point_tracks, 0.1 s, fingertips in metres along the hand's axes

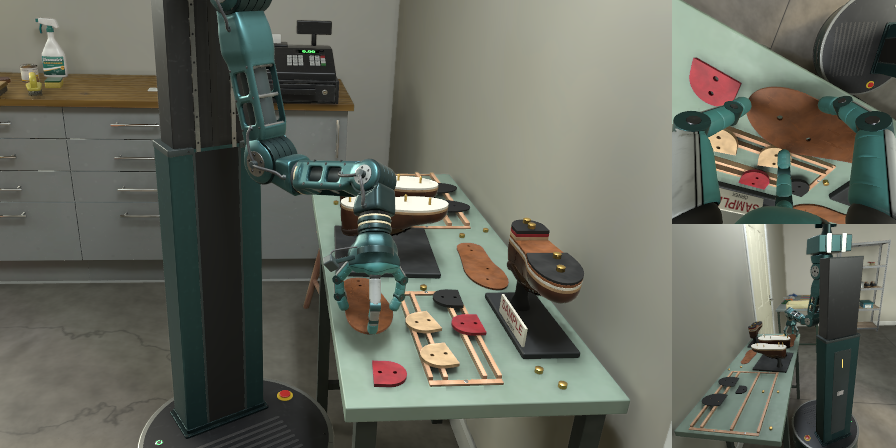R 64 161 1159, -3 92 39, -3 -39 92, 89, tips 0 -52 153, 46 27 152, -47 27 153. Base. Camera 657, 3 -92 -39
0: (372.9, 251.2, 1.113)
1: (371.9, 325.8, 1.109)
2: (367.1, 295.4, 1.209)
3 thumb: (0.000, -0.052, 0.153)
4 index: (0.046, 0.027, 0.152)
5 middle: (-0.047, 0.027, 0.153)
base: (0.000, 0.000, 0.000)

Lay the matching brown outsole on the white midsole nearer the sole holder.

0: (374.4, 241.0, 1.105)
1: (373.8, 313.8, 1.108)
2: (367.9, 288.0, 1.195)
3 thumb: (0.000, -0.052, 0.152)
4 index: (0.037, 0.022, 0.151)
5 middle: (-0.039, 0.022, 0.152)
